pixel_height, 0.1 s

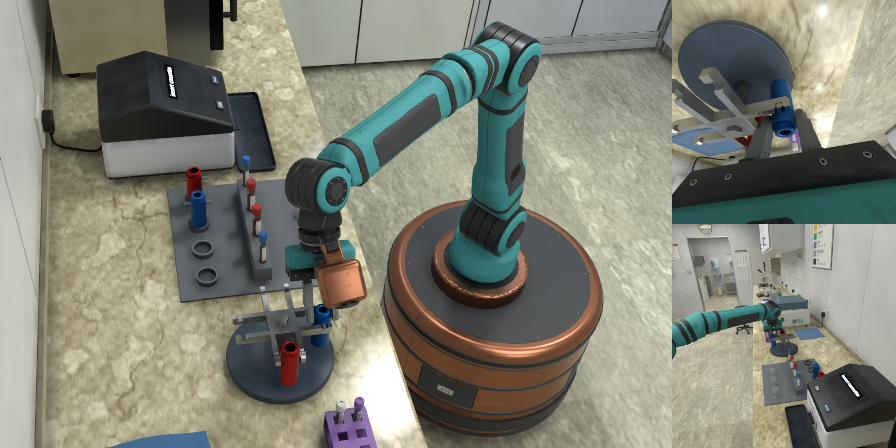R 62 1113 910, 10 89 -44, 98 0 22, 31. Camera 1225, 5 70 71, 100 -8 0

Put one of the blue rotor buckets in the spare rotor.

R321313112500500500515
